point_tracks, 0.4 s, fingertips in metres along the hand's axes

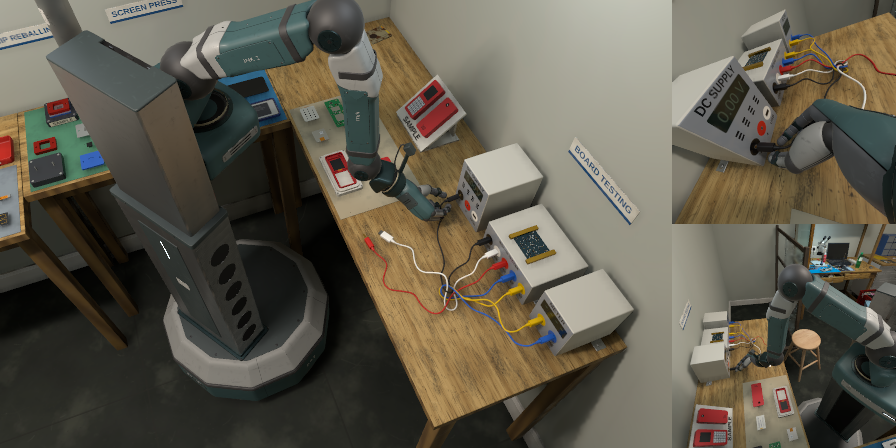R 262 -55 1323, 74 -9 66, 32 92 -23, 6, tips 16 32 124, 15 61 125, 6 44 77. Base. Camera 1908, -2 -56 -83
0: (411.2, 203.8, 1.244)
1: (441.6, 195.4, 1.326)
2: (445.5, 205.2, 1.320)
3 thumb: (0.016, 0.032, 0.124)
4 index: (0.015, 0.061, 0.125)
5 middle: (0.006, 0.044, 0.077)
base: (0.000, 0.000, 0.000)

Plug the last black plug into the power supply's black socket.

0: (410.3, 204.2, 1.244)
1: (440.9, 195.8, 1.327)
2: (445.1, 205.6, 1.320)
3 thumb: (0.015, 0.032, 0.124)
4 index: (0.015, 0.061, 0.126)
5 middle: (0.006, 0.044, 0.075)
